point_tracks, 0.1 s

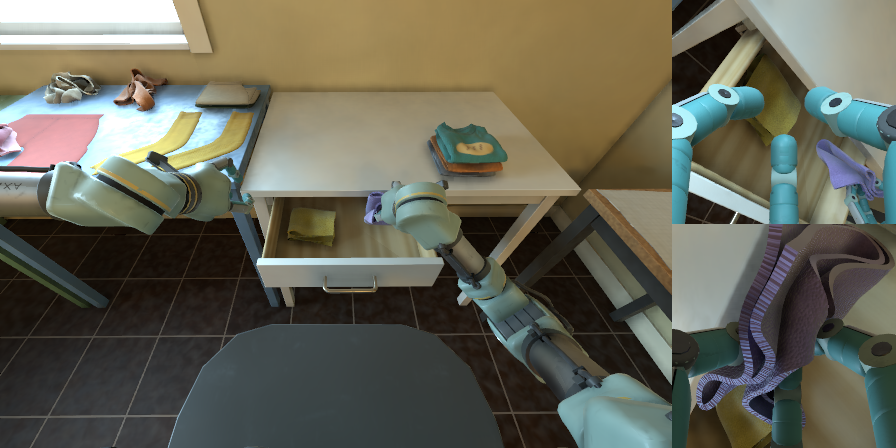R 140 -44 673, 1 -9 100, 0 100 9, 10, tips 0 -16 145, 9 7 143, -7 7 143. L -201 -67 542, 15 -15 98, 11 -98 -17, 30, tips 0 23 147, 19 -11 147, -19 -11 147. Base. Head 0 49. Camera 1295, 0 -66 -75
0: (402.7, 206.7, 0.554)
1: (391.2, 199.3, 0.672)
2: (390.9, 211.2, 0.675)
3: (0.000, -0.016, 0.145)
4: (0.009, 0.007, 0.143)
5: (-0.007, 0.007, 0.143)
10: (196.6, 191.7, 0.425)
11: (235.9, 177.2, 0.538)
12: (234.6, 201.8, 0.546)
13: (0.000, 0.023, 0.147)
14: (0.019, -0.011, 0.147)
15: (-0.019, -0.011, 0.147)
base: (0.000, 0.000, 0.000)
head: (0.001, 0.850)

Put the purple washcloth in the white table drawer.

0: (401.4, 204.3, 0.570)
1: (390.3, 199.6, 0.688)
2: (390.1, 207.5, 0.690)
3: (0.000, -0.004, 0.139)
4: (-0.002, -0.001, 0.136)
5: (0.002, -0.001, 0.136)
10: (196.6, 191.7, 0.424)
11: (235.9, 177.2, 0.538)
12: (234.7, 201.7, 0.546)
14: (0.020, -0.011, 0.147)
head: (-0.001, 0.850)
